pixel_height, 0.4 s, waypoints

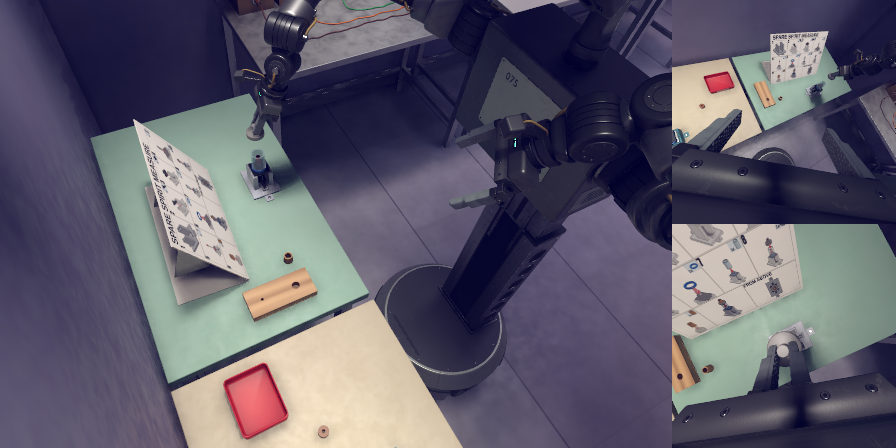R -162 925 952, -37 92 -9, -23 0 97, 14. L 241 584 518, -64 73 24, 18 -16 97, 110. Base. Camera 1162, 5 82 57, 100 -6 0

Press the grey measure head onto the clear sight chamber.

R257140178500500500486 L460170577 B500500500
